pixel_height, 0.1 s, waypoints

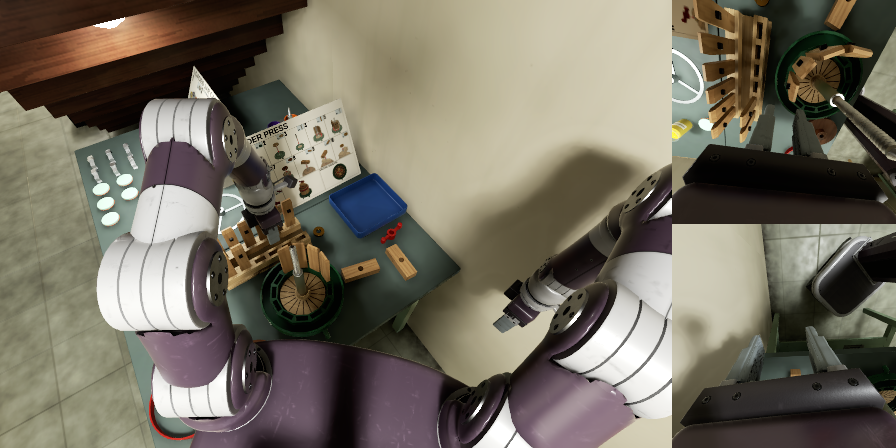R 410 757 253, 0 100 0, -76 -1 -65, 60. L -169 700 451, 1 100 0, 55 0 -83, 28. Base. Camera 973, 0 82 57, 100 0 0

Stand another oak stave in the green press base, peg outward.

R508315216500500499500 L255235248500501500506 B501500499
